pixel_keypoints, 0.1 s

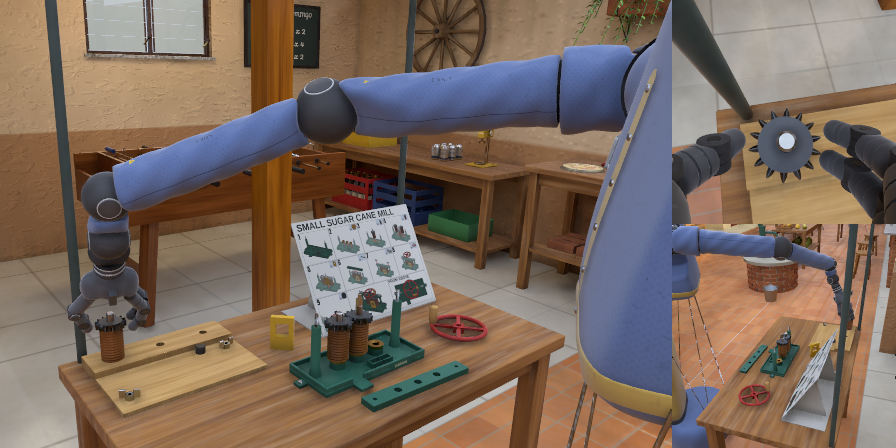R -493 213 1307, -24 70 67, 90 -10 43, 70, tips 0 -47 177, 15 46 178, -15 45 178. Base. Camera 685, 3 -96 -27

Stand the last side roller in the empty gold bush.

R275592500259648504291640496t500513500i500488500m500488500 B500500500
